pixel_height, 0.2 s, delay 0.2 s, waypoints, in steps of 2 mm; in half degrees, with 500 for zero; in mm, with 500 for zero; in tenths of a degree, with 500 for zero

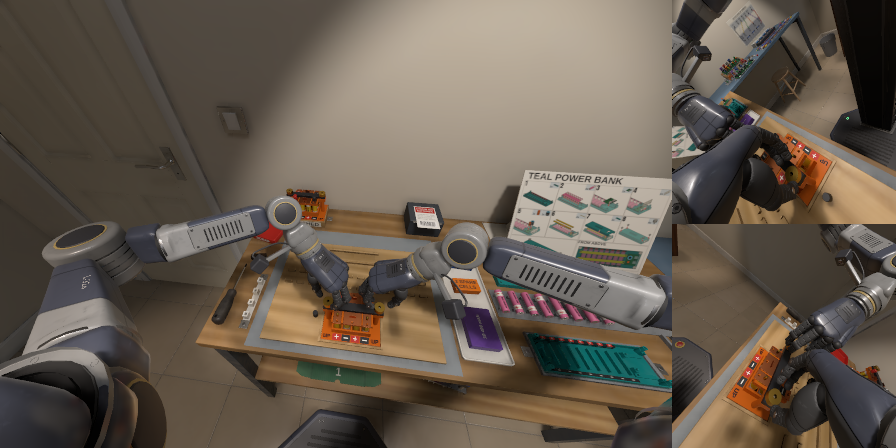R 106 498 251, 1 100 0, -99 1 14, 29, tips 15 25 124, 24 69 125, 6 69 125, -10 40 66, -21 39 59. L -20 500 265, -1 100 0, -84 -1 54, 29, tips 15 -25 125, 24 -69 125, 7 -69 125, -10 -40 65, -22 -39 59. Base. Camera 1463, 0 69 72, 100 0 0

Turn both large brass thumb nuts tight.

R380302482500423501499t500501500i500500500m500500500r500500500l500500500 L327297482500425499499t501499500i500500500m500501500r500500500l500500499 B500500500
